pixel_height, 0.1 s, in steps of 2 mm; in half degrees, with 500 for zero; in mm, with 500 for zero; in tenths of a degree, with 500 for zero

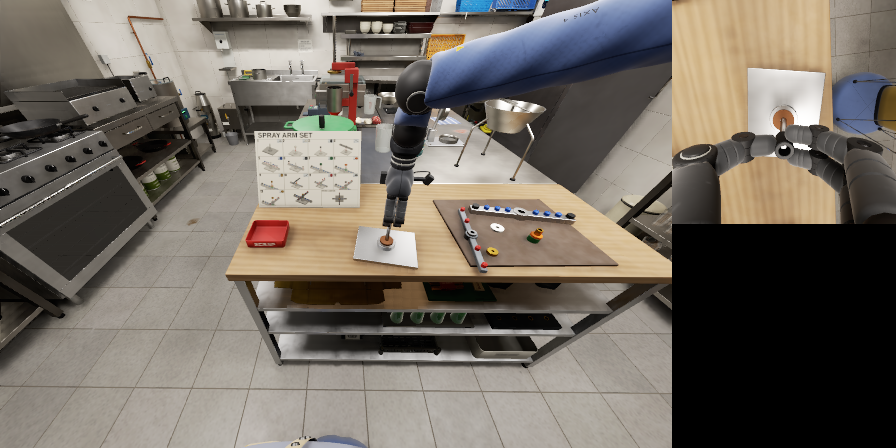R 167 434 527, 0 100 0, -19 0 -98, 9, tips 0 -20 158, 15 10 159, -15 14 161. Base. Camera 1410, 0 65 76, 100 0 0

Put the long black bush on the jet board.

R393210504500500500491t500506497i500497498m500492496 B500500500
